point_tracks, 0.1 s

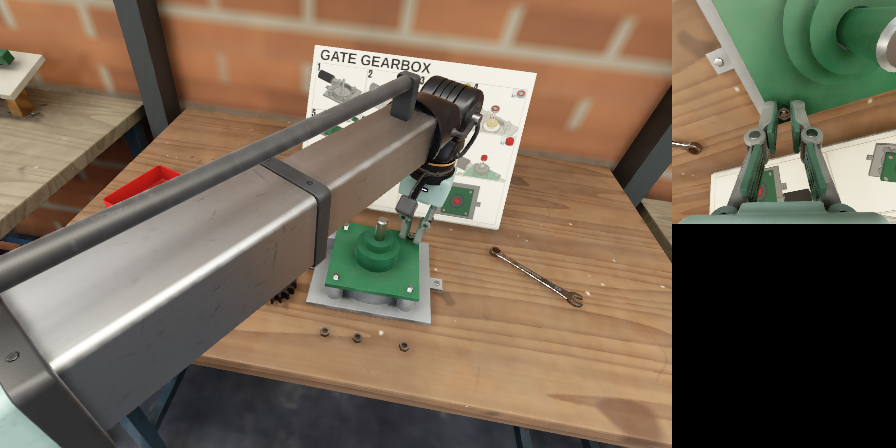R 134 12 661, -7 73 68, -89 -36 30, 12. Base. Camera 512, 6 -73 -68
0: (427.9, 173.6, 0.579)
1: (420.6, 233.5, 0.656)
2: (403.0, 226.8, 0.665)
base: (0.000, 0.000, 0.000)

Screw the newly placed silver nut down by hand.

0: (428.0, 173.6, 0.579)
1: (423.4, 234.6, 0.654)
2: (400.4, 225.7, 0.667)
